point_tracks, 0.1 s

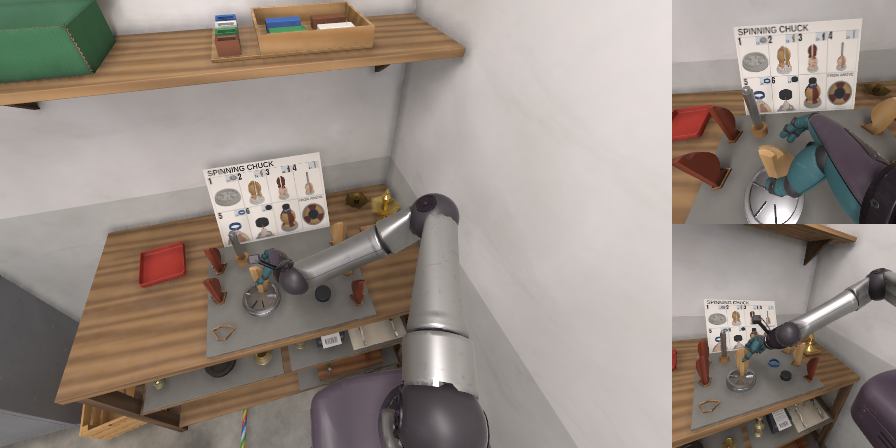R -231 145 903, -62 49 61, 7 -74 67, 66, tips 15 6 125, 23 87 126, 7 87 126, -10 40 63, -22 39 56. Camera 912, 0 -66 -75
0: (280.2, 252.9, 0.829)
1: (257.2, 281.7, 0.874)
2: (263.9, 258.3, 0.931)
3: (0.015, 0.006, 0.125)
4: (0.023, 0.087, 0.126)
5: (0.007, 0.087, 0.126)
6: (-0.010, 0.040, 0.063)
7: (-0.022, 0.039, 0.056)

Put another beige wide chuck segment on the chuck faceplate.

0: (284.5, 245.6, 0.816)
1: (262.6, 276.0, 0.862)
2: (268.8, 252.6, 0.919)
3: (0.015, 0.007, 0.125)
4: (0.024, 0.087, 0.126)
5: (0.006, 0.087, 0.126)
6: (-0.010, 0.040, 0.065)
7: (-0.021, 0.039, 0.058)
